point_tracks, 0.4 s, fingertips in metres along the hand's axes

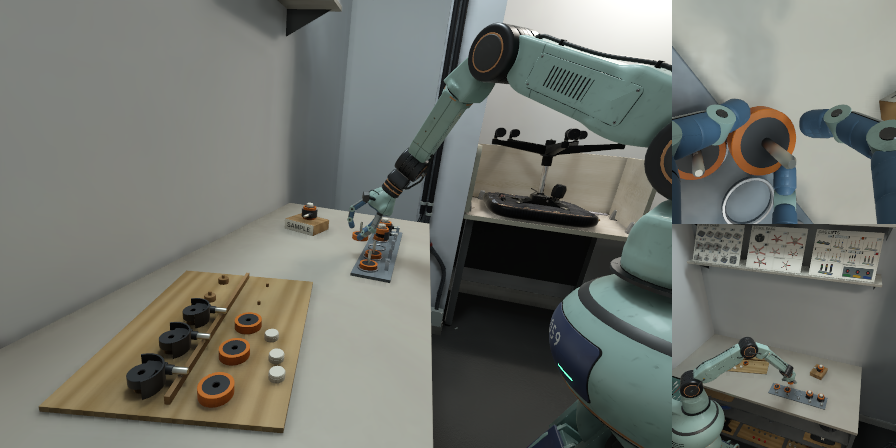R 68 17 1018, -58 74 34, -18 -53 83, 44, tips 0 -35 147, 18 10 143, -29 18 146. Base. Camera 391, 9 -95 -29
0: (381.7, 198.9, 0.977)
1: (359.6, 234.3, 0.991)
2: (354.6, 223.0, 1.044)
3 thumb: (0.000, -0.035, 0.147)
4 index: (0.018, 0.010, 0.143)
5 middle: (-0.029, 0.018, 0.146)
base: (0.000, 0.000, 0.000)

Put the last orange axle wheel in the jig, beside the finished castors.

0: (396.7, 199.4, 1.033)
1: (374.9, 231.4, 1.057)
2: (371.4, 223.3, 1.098)
3 thumb: (0.000, -0.025, 0.143)
5 middle: (-0.020, 0.006, 0.142)
